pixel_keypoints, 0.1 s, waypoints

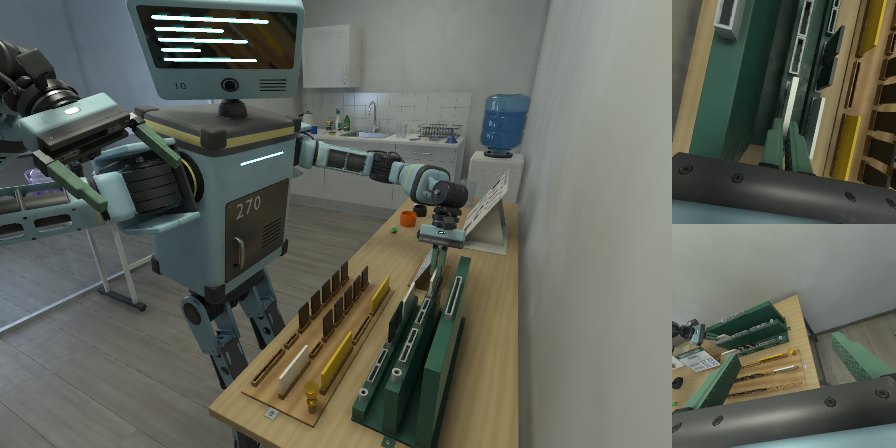R -268 -63 451, 75 66 8, -42 57 -70, 110. L 268 128 891, -16 99 5, -89 -16 42, 5. Base. Camera 632, -1 -92 -38

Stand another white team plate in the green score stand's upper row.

R231339500339399500258467500 L606504499590567506607573495 B499500500
